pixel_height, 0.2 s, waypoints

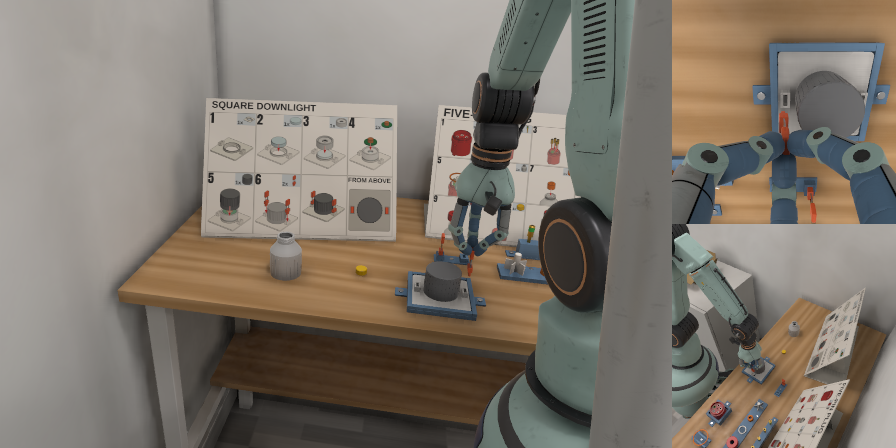R 255 390 746, 0 100 1, -78 0 62, 3, tips 0 -8 146, 9 6 146, -8 5 146. Base. Camera 497, 2 43 90, 100 -5 0

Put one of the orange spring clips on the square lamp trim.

R471255089499500500497t500512493i485491490m514491490
